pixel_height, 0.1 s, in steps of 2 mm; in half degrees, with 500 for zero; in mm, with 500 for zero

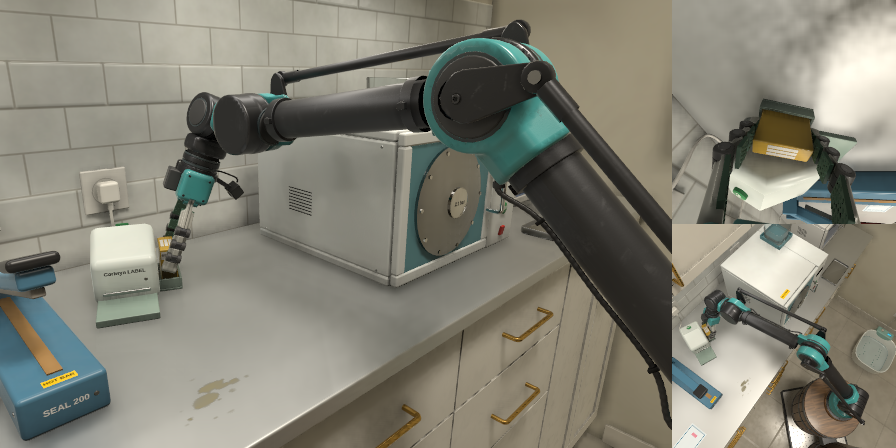R -292 323 811, -35 93 -14, 38 0 -92, 69. Camera 1274, 1 31 95, 100 -2 0

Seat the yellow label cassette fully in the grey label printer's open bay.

R168256474500500500516
